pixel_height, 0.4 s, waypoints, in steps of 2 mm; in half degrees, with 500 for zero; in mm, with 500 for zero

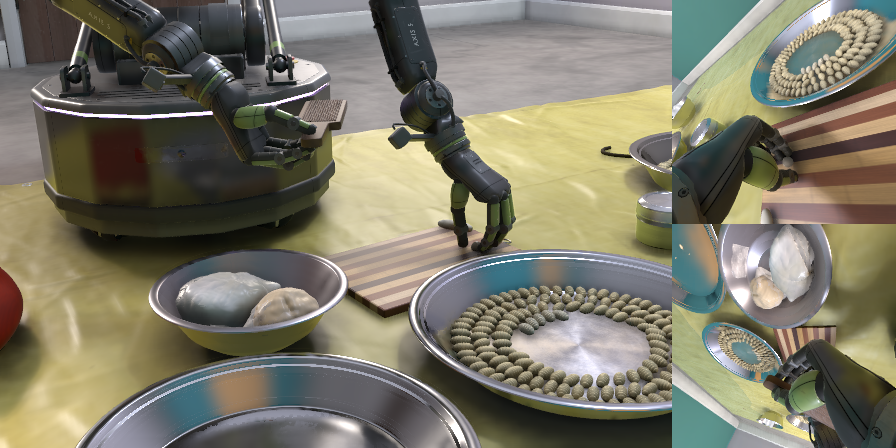R -48 263 1032, 95 3 -31, -3 100 0, 7, tips 16 32 125, 22 54 126, 4 53 125, -12 53 121, -27 55 109. L 201 459 1151, -1 100 0, -78 -1 62, 21, tips 13 -22 127, 21 -58 125, 4 -58 125, -13 -59 121, -28 -61 110. Camera 490, -1 35 94, 100 3 0

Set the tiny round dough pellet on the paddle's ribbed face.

R305140113500500500493t499519494i499493497m501492496r500498499l500500500 L476240015499500498479t503474494i500500500m500500500r500500500l500500500
